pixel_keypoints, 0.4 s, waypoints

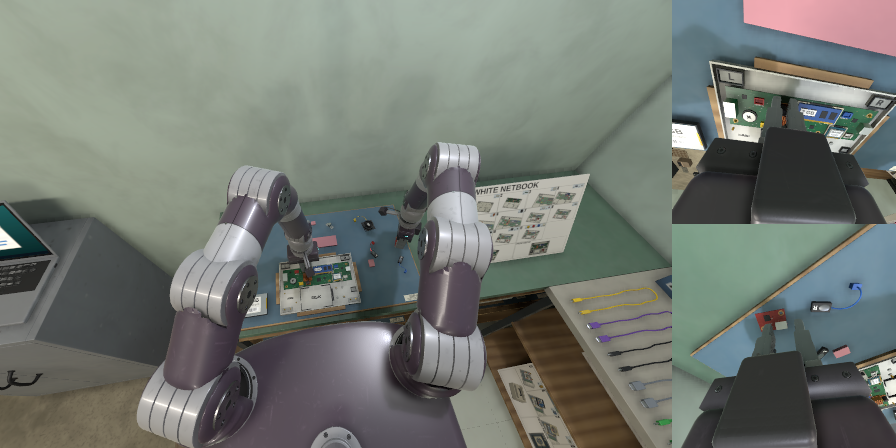R 237 63 936, 0 58 82, -25 79 -56, 30. L -104 147 886, 0 58 81, 99 -12 9, 11. Base. Camera 853, 0 -58 -81

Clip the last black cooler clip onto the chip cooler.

R570496500 L466537503472562502467563503 B500500500
